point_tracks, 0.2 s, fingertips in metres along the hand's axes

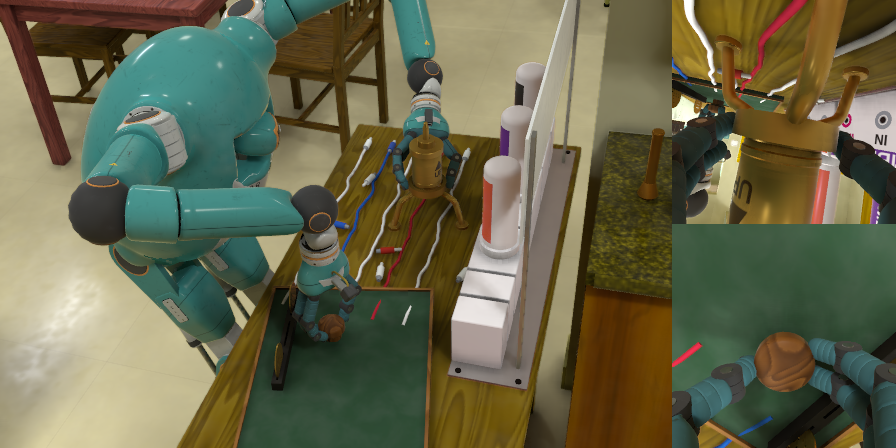R -9 161 1402, 10 78 62, -79 44 -43, 33, tips 0 -26 145, 12 25 146, -12 23 146. L 175 -85 1634, -2 91 -42, 100 4 3, 71, tips 0 42 147, 12 -40 149, -12 -51 147. Base. Camera 1046, -9 -78 -62
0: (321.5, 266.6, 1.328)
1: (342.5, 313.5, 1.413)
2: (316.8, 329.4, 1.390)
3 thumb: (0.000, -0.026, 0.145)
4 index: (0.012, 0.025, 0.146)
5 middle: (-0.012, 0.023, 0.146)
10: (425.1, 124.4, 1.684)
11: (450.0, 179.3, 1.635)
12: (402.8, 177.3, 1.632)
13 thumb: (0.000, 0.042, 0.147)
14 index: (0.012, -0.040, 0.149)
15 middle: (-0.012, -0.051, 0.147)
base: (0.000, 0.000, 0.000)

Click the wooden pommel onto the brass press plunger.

0: (327.8, 243.1, 1.330)
1: (343.9, 292.6, 1.414)
2: (327.4, 305.4, 1.394)
3 thumb: (0.000, -0.003, 0.136)
4 index: (0.012, 0.006, 0.140)
5 middle: (-0.012, 0.006, 0.140)
10: (425.2, 124.3, 1.684)
11: (446.2, 179.0, 1.635)
12: (406.8, 177.4, 1.633)
13 thumb: (0.000, 0.026, 0.145)
14 index: (0.012, -0.016, 0.145)
